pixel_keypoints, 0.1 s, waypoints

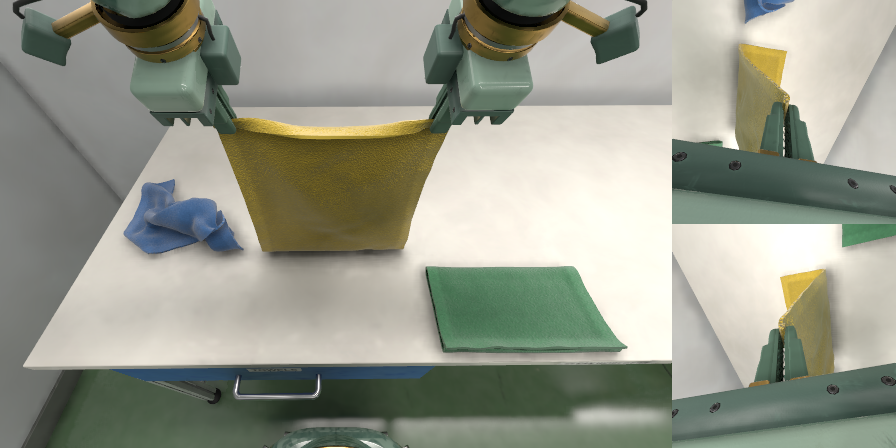R 127 -127 343, -1 23 97, 1 97 -23, 4. L -135 -126 342, 0 23 97, 0 -97 23, 4. Base. Head 0 52. Camera 1322, 0 -62 -79

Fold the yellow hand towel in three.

R651309550600409524603429522 L340313552393410526391431524 B500500500 E499500
